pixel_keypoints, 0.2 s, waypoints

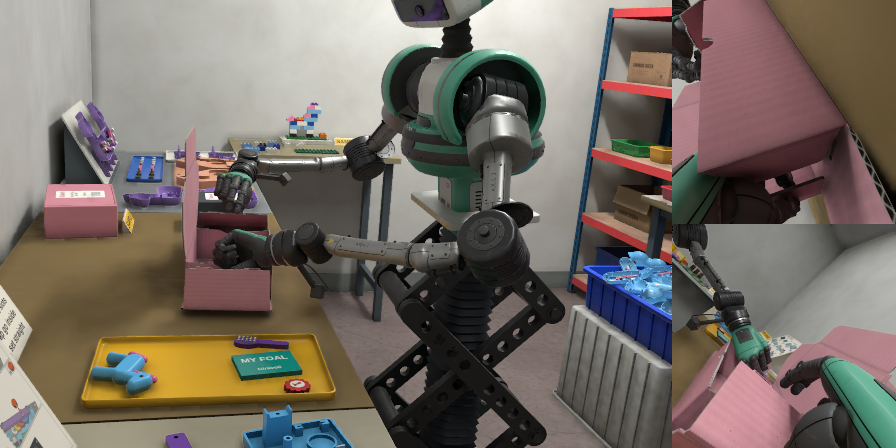R -224 -15 1585, -17 88 -45, 12 -44 -89, 94, tips 14 -13 122, 24 96 126, 6 97 125, -10 40 66, -21 39 60. L -239 99 1352, -89 43 -17, 32 30 -90, 0, tips 17 -41 124, 22 -54 124, 5 -42 65, -10 -37 59, -21 -38 54. Base. Camera 495, 6 -97 -25

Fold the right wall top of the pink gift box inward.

R410421493398505488398473495t501503501i500489500m500488500r500500499l500500500 L430538501373581501372576501t501482492i498511495m500500503r500500500l500500501 B500500500
